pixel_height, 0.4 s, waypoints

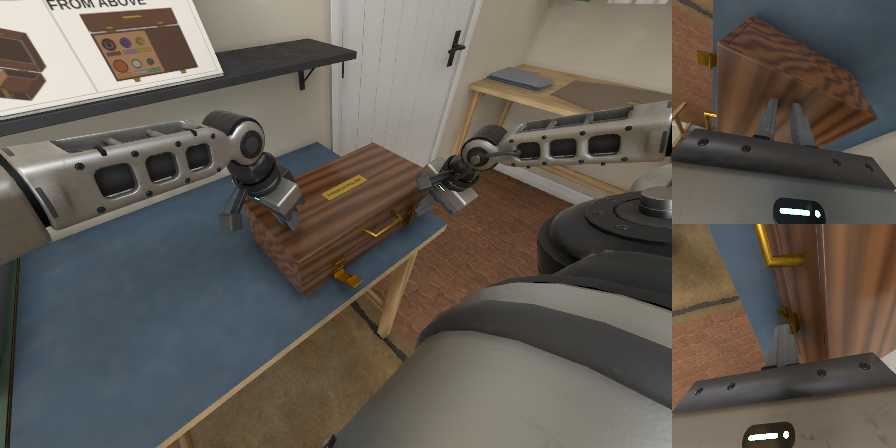R 204 412 465, -23 92 30, -58 -38 72, 0. L -94 356 368, 18 95 25, -80 0 59, 19. Base. Head -40 45. Camera 499, 0 71 71, 100 0 0

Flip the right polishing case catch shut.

R415204090503499503501 L290225124500501500501 B500500500
